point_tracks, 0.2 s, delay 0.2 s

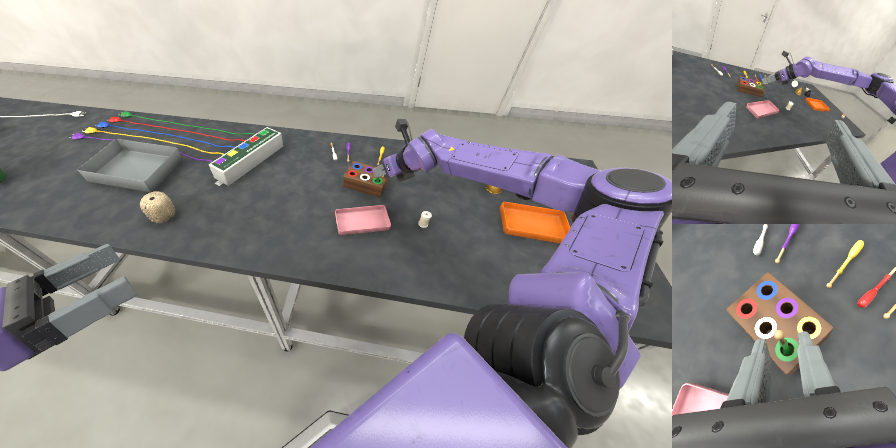R 137 -157 833, -34 3 94, 87 -38 32, 30. L -294 63 374, 71 -47 53, 70 33 -64, 94. Camera 1433, 0 -64 -77
0: (405.0, 159.5, 0.720)
1: (374.6, 172.0, 0.825)
2: (388.5, 166.6, 0.841)
10: (-11.7, 332.6, 0.311)
11: (120.7, 292.0, 0.338)
12: (103.7, 253.7, 0.410)

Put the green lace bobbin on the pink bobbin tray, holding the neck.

0: (404.4, 160.0, 0.724)
1: (374.2, 172.4, 0.829)
2: (388.0, 166.9, 0.845)
10: (-11.9, 332.8, 0.310)
11: (120.6, 292.2, 0.337)
12: (103.7, 253.8, 0.410)
